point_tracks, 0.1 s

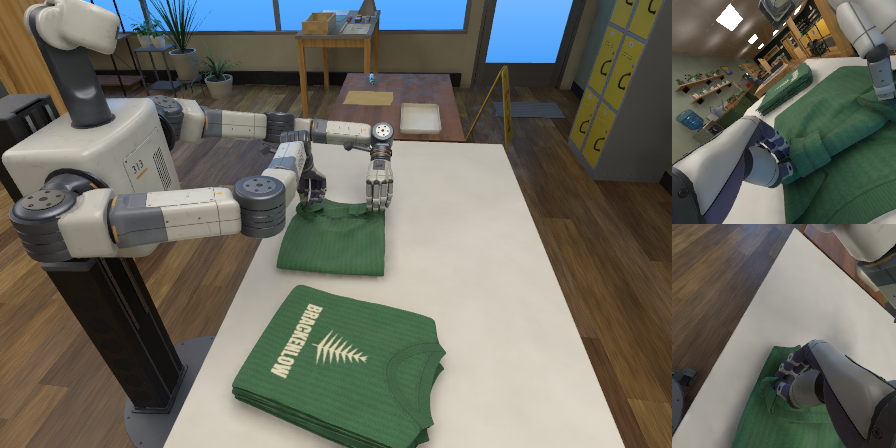R -93 -64 1191, -5 92 38, 34 -34 88, 0, tips 15 43 123, 21 58 126, 4 58 125, -12 55 122, -28 57 109. L 107 -51 1161, -2 96 27, 15 -26 95, 7, tips 15 -36 124, 21 -58 125, 4 -59 125, -13 -59 122, -27 -59 109. Base. Camera 711, -3 -80 -60
0: (305.1, 162.7, 1.145)
1: (302.8, 202.7, 1.182)
2: (305.5, 200.8, 1.200)
3: (0.015, 0.043, 0.123)
4: (0.021, 0.058, 0.126)
5: (0.004, 0.058, 0.125)
6: (-0.012, 0.055, 0.122)
7: (-0.028, 0.057, 0.109)
10: (373.3, 164.8, 1.128)
11: (371.7, 204.7, 1.173)
12: (371.1, 206.7, 1.148)
13: (0.015, -0.036, 0.124)
14: (0.021, -0.058, 0.125)
15: (0.004, -0.059, 0.125)
16: (-0.013, -0.059, 0.122)
17: (-0.027, -0.059, 0.109)
base: (0.000, 0.000, 0.000)

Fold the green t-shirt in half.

0: (304.7, 162.6, 1.143)
1: (301.5, 203.4, 1.174)
2: (306.3, 199.8, 1.206)
3: (0.015, 0.030, 0.125)
4: (0.021, 0.062, 0.126)
5: (0.004, 0.062, 0.125)
6: (-0.012, 0.062, 0.122)
7: (-0.028, 0.065, 0.109)
10: (373.3, 165.0, 1.127)
11: (371.8, 204.2, 1.179)
12: (371.0, 207.3, 1.142)
13: (0.015, -0.029, 0.125)
14: (0.021, -0.063, 0.126)
15: (0.004, -0.064, 0.125)
16: (-0.013, -0.064, 0.122)
17: (-0.027, -0.066, 0.109)
